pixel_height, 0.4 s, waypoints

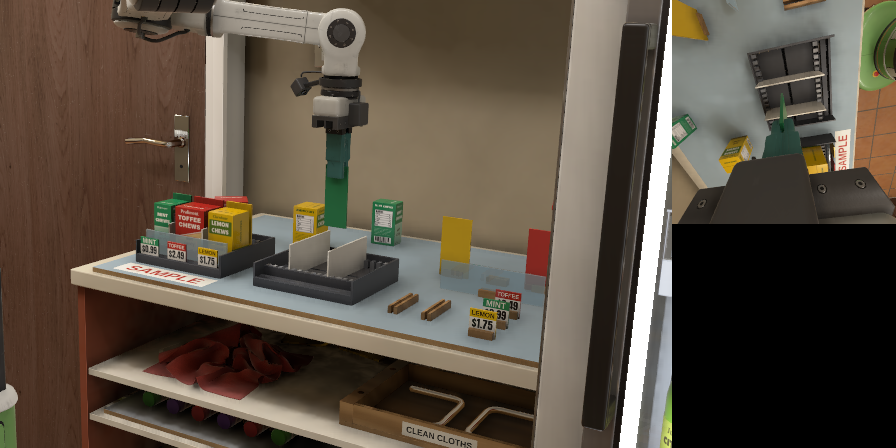R 11 239 1472, 0 100 1, -49 1 -87, 3. Base. Camera 436, 1 22 98, 100 -4 0

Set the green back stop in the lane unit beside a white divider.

R300170190500500500497 B500500500
